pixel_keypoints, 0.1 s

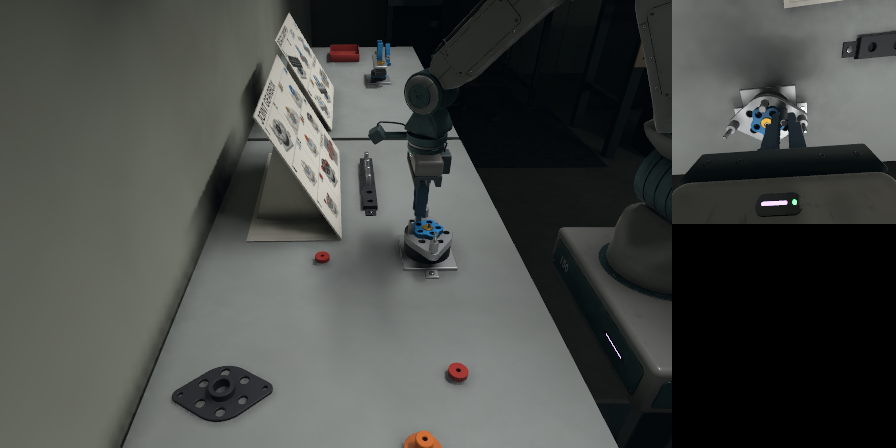R 158 -32 914, 1 84 55, 1 -55 84, 10. Camera 563, -1 -84 -55

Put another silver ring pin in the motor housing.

R588391504582482508581473499
